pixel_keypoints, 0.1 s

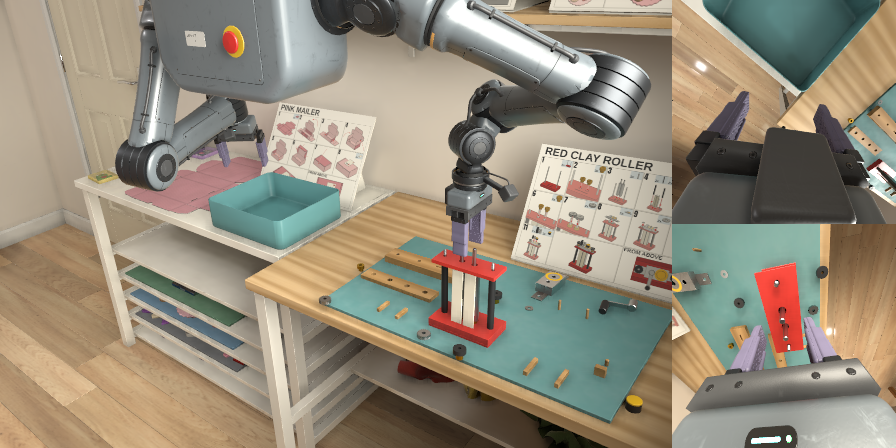R 262 37 1215, 6 90 43, -64 37 -68, 54. L -236 -166 1595, 13 76 64, 98 1 -21, 94. Base. Camera 783, -7 -90 -43

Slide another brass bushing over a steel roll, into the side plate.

R632421507635497504626512511 L398344500 B500500500
